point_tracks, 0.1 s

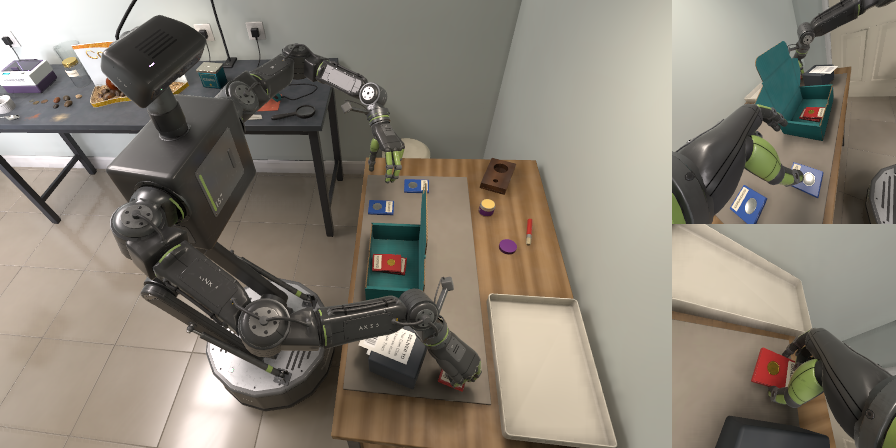R 267 324 896, 7 64 77, 81 41 -42, 34, tips 15 13 124, 15 80 126, 6 44 68, -10 40 61, -21 40 56. L 130 -149 1165, -9 88 46, -50 -44 75, 76, tips 15 -1 125, 24 -92 126, 6 -92 125, -10 -40 66, -21 -39 60. Base. Camera 1764, -9 -64 -76
0: (463.6, 346.5, 0.804)
1: (443.3, 361.5, 0.907)
2: (465.8, 375.0, 0.885)
3: (0.015, 0.013, 0.124)
4: (0.015, 0.080, 0.126)
5: (0.006, 0.044, 0.068)
6: (-0.010, 0.040, 0.061)
7: (-0.021, 0.040, 0.056)
10: (386.0, 130.7, 1.109)
11: (370.4, 166.0, 1.200)
12: (389.8, 177.4, 1.129)
13: (0.015, -0.001, 0.125)
14: (0.024, -0.092, 0.126)
15: (0.006, -0.092, 0.125)
16: (-0.010, -0.040, 0.066)
17: (-0.021, -0.039, 0.060)
base: (0.000, 0.000, 0.000)

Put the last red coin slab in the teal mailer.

0: (460.4, 335.0, 0.781)
1: (442.5, 352.5, 0.882)
2: (459.0, 362.5, 0.866)
3: (0.016, 0.031, 0.122)
4: (0.017, 0.062, 0.123)
5: (0.006, 0.044, 0.066)
6: (-0.010, 0.040, 0.059)
7: (-0.021, 0.040, 0.054)
10: (385.6, 130.5, 1.110)
11: (370.2, 165.9, 1.201)
12: (389.5, 177.3, 1.129)
14: (0.024, -0.092, 0.125)
16: (-0.010, -0.041, 0.066)
17: (-0.021, -0.039, 0.059)
